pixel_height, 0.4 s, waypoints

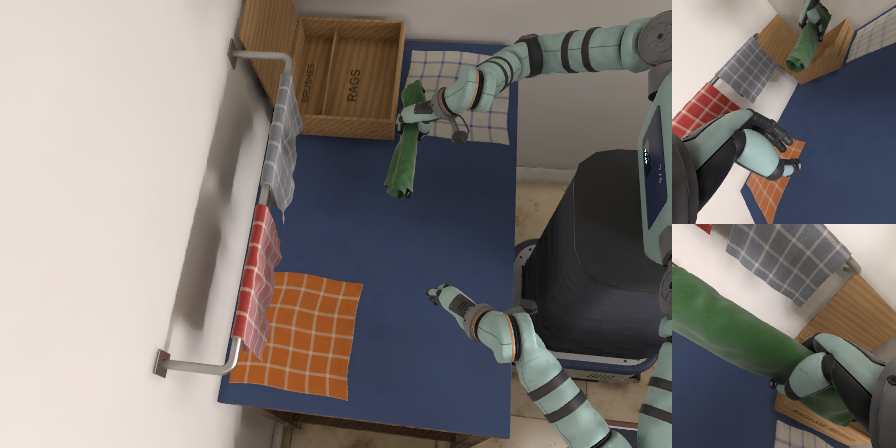R 52 1174 680, -14 98 -12, -95 -10 30, 1, tips 13 31 104, 18 45 105, 4 43 104. L 105 1172 312, -15 98 14, 73 21 -66, 20, tips 13 -23 104, 18 -56 105, 4 -56 105. Base. Camera 1364, -8 92 38, 100 9 0

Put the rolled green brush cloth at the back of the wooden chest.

R409137191500500500499t501505498i500496498m500499500 L445303192500500500499t500500500i500500500m500500500 B511487500
